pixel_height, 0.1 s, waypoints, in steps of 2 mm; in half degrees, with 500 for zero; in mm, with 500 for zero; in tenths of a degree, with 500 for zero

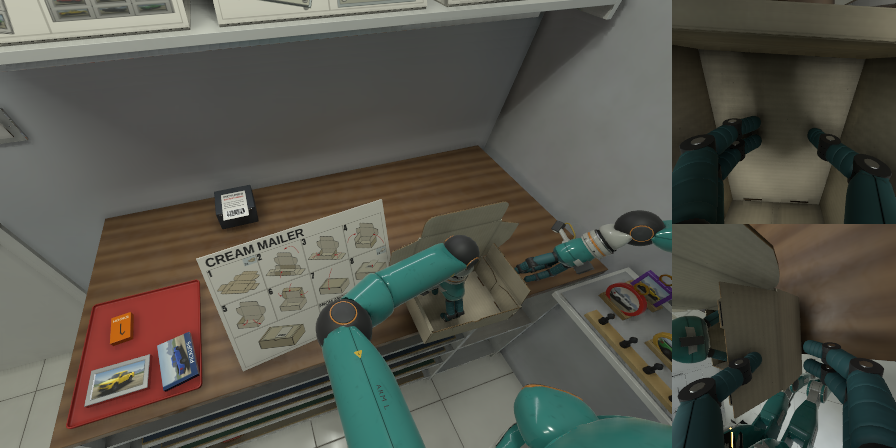R 476 652 405, -58 81 6, 80 56 22, 45, tips 0 -33 145, 12 29 146, -12 29 146. L 287 745 370, 11 99 2, -27 1 96, 51, tips 0 35 145, 12 -33 146, -12 -33 147. Base. Camera 1605, 1 76 65, 100 -1 0

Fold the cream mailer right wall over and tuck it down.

R517274471495500522514t500491500i500506500m500506500 L440303425502502501503t500500500i500495503m500500500 B500500500
